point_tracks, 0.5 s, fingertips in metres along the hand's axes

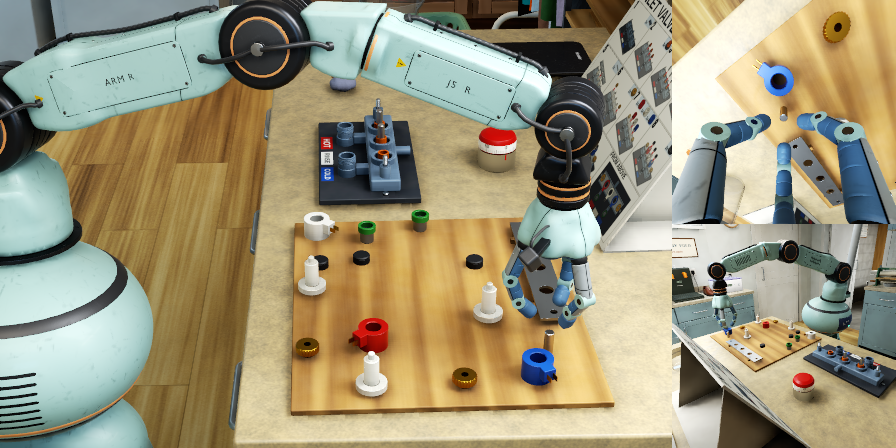R 263 100 1335, 2 87 50, -48 -43 77, 36, tips 0 -26 146, 23 13 146, -22 13 146. Base. Camera 1697, -2 -87 -50
0: (559.4, 219.8, 1.275)
1: (565.6, 316.9, 1.314)
2: (536.8, 294.4, 1.356)
3 thumb: (0.000, -0.026, 0.146)
4 index: (0.023, 0.013, 0.146)
5 middle: (-0.022, 0.013, 0.146)
base: (0.000, 0.000, 0.000)

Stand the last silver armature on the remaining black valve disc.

0: (558.2, 230.5, 1.283)
1: (562.5, 325.0, 1.324)
2: (538.2, 305.8, 1.361)
3 thumb: (0.000, -0.022, 0.146)
4 index: (0.019, 0.011, 0.146)
5 middle: (-0.018, 0.011, 0.146)
